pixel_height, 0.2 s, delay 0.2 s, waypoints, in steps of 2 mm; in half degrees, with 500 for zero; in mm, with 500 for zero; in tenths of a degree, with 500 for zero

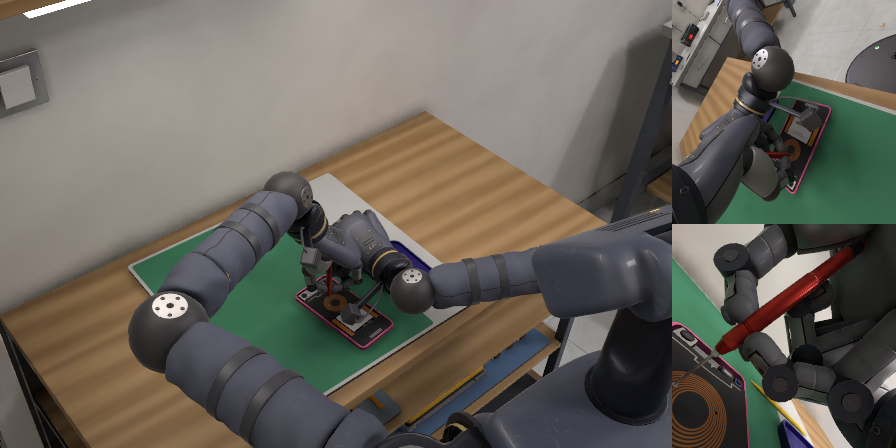R 26 961 1057, -26 64 73, -52 -72 45, 0, tips 35 65 102, 21 42 64, 5 40 64, -10 38 59, -22 38 55. L 8 951 914, -21 98 1, -95 -20 -24, 0, tips 18 -36 107, 18 -57 108, 6 -45 64, -10 -43 56, -22 -42 51. Base. Camera 1796, 2 66 75, 100 -2 0

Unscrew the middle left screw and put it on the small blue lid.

R337236418500499500500t500500500i500500501m500500500r500500500l500500500 L326291422500496500500t501492496i501506497m500500500r500501500l500500500 B500500499
